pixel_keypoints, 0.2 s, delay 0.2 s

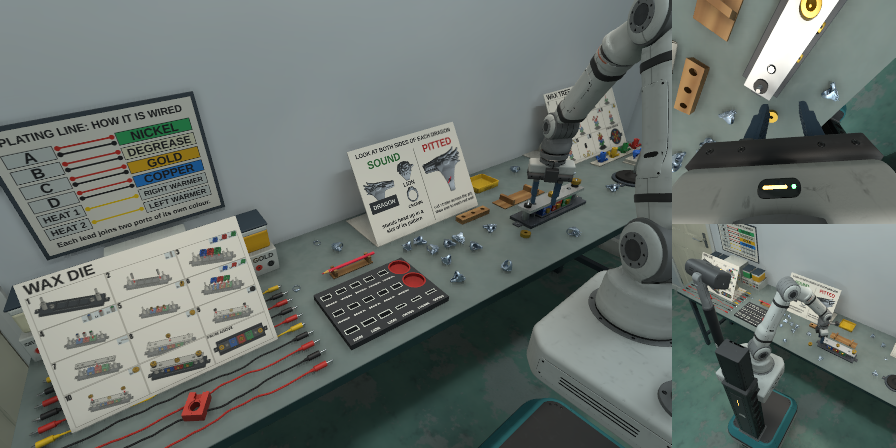R 614 -72 1099, 9 84 53, 93 12 -35, 42. Base. Camera 670, -9 -85 -53

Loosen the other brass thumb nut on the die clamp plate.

R727387526710437537725449512 B500500500
